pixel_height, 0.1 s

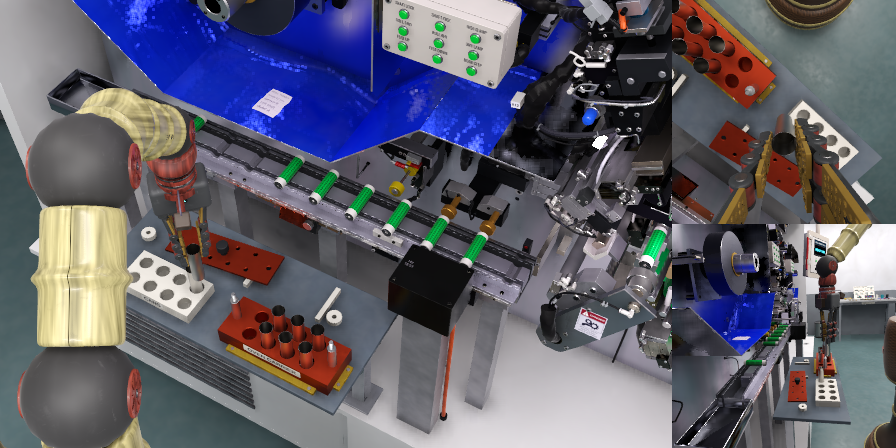R -270 1224 948, 0 100 0, -97 0 -24, 23. Base. Camera 1428, -2 78 63, 100 2 0

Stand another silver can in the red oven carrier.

R228255202499500500496 B500500500
